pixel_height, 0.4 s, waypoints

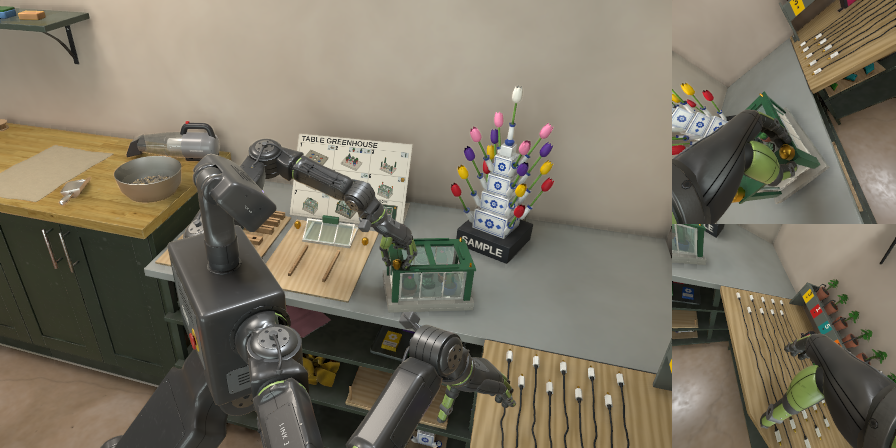R 232 811 682, 0 100 0, 89 0 45, 96, tips 15 -12 123, 21 106 124, 4 106 125, -13 107 122, -28 104 102. L 156 898 1241, 0 100 0, -100 0 9, 28, tips 15 -25 125, 24 -69 126, 6 -69 125, -10 -40 66, -21 -39 59. Base. Camera 1065, -1 53 85, 100 1 0

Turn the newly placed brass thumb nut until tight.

R468403254500500500500t500500500 L396261167499415500499t500500500i500500500m500500500r500500500l500500499 B500500500
